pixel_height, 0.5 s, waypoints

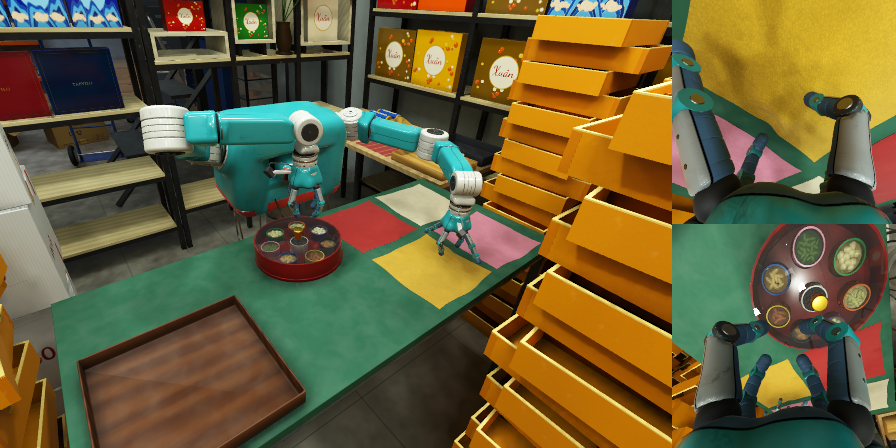R -63 458 818, 0 100 0, 60 0 80, 48, tips 0 -30 123, 31 0 124, 0 31 123, -31 0 123. L 366 612 884, 0 100 0, -81 1 -58, 60, tips 0 37 123, 96 0 108, 0 -36 123, -95 0 110. Base. Camera 648, 2 52 85, 100 -4 0

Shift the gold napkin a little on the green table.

R304208190500500500501t500500500i500500500m500500500r500500500 L447254012t500500500i500500500m500500500r499500499 B500500500
